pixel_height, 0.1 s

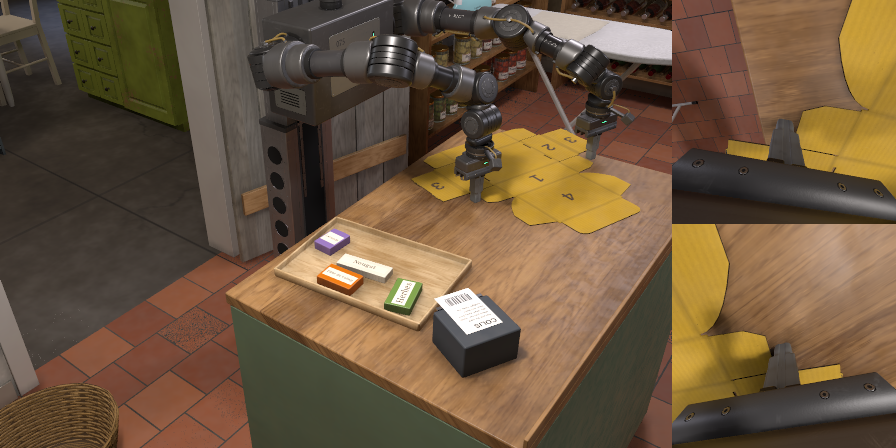R 319 908 1521, 0 100 0, -86 0 -50, 0. L 674 908 1730, 1 100 0, -86 0 -50, 0. Base. Camera 920, -2 54 84, 100 4 0

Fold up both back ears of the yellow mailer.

R475197008500500500500 L589155009500500501500 B500500500
